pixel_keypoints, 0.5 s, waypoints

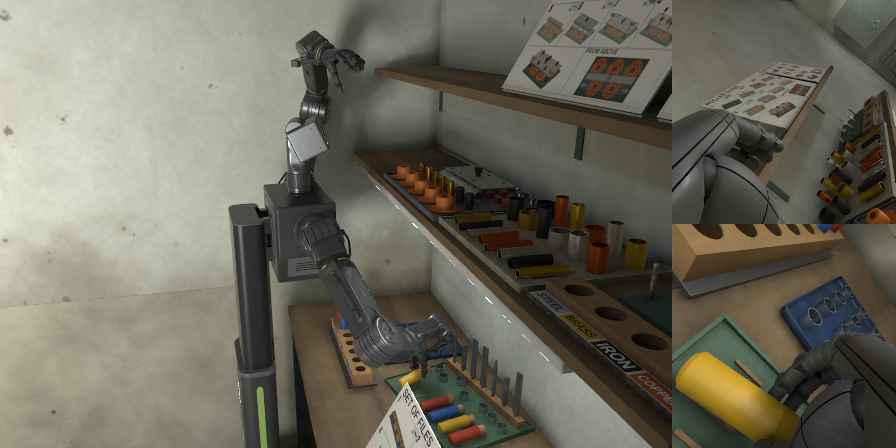R 251 441 1690, 12 95 28, -41 -20 89, 25, tips 12 20 104, 20 57 105, 6 57 105, -8 33 51, -18 33 47. L 30 -379 1490, 43 89 -16, -36 34 87, 81, tips 13 10 103, 18 -89 104, 3 -90 105, -11 -90 102, -24 -88 86. Base. Camera 1816, -2 -95 -32

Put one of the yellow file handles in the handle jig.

R550645512568688529562682520t501517495i499490497m499493498r500500497l500500497 L491228500 B500500500
